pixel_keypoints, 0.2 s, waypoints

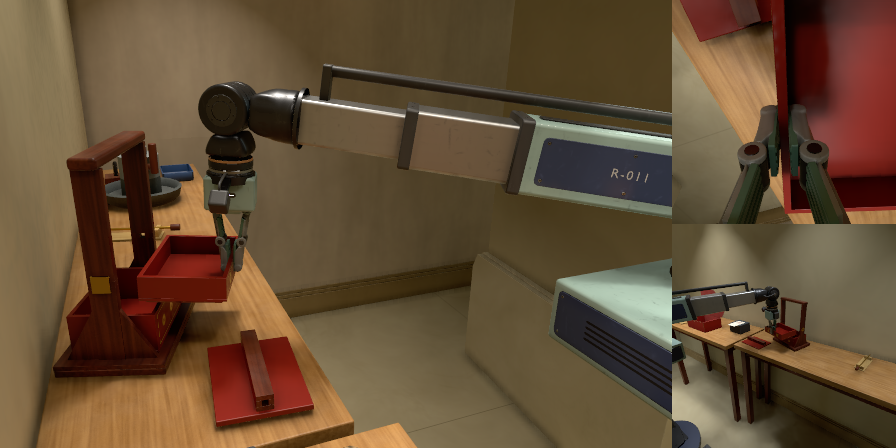R -158 54 810, -5 95 32, -100 -3 -7, 5. Camera 440, 1 -95 -32

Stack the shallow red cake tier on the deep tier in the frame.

R364441499372555498359555498
